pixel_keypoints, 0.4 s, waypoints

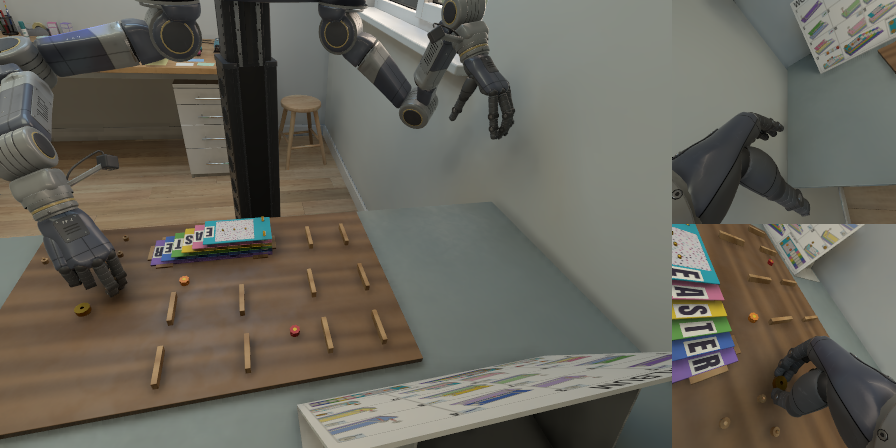R -396 101 607, -8 78 62, 76 45 -47, 15, tips 15 32 124, 23 61 125, 7 62 125, -10 41 60, -22 40 54. L 308 -223 773, -5 80 59, -56 -52 65, 96, tips 15 12 123, 21 -106 124, 4 -106 125, -13 -107 122, -28 -104 102. Base. Camera 1311, 8 -78 -62

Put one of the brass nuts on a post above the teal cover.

R245490477268568474273577486t500504499i500498500m500498499r500501499l500500500 L653265500t500500500 B500500500
